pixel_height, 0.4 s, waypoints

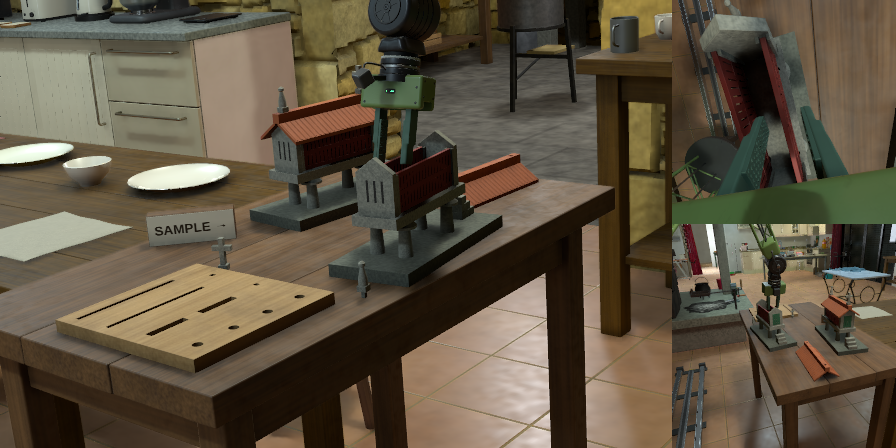R 56 415 1750, -16 96 -24, -83 0 55, 39. Base. Camera 548, -2 28 96, 100 8 0

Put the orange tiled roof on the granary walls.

R400118197508503493499 B500500500
